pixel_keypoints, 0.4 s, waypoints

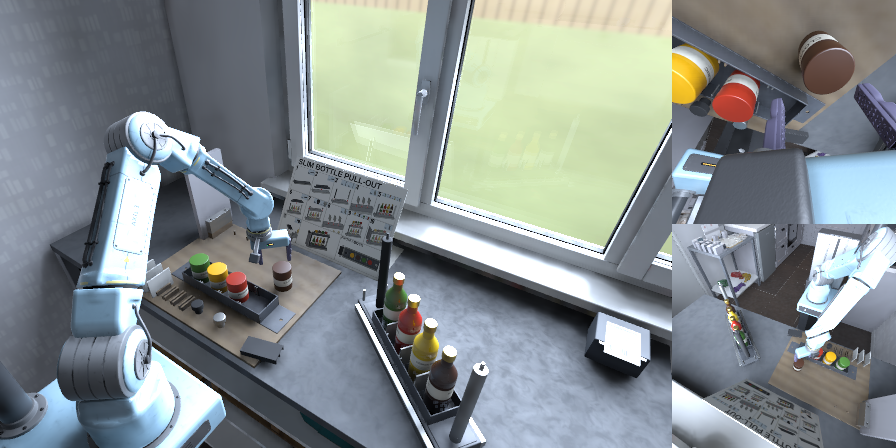R -211 103 1145, -1 81 58, 98 -12 19, 69. Base. Camera 886, 1 -81 -58

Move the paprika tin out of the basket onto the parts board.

R379522469370575471402569471 B500500500
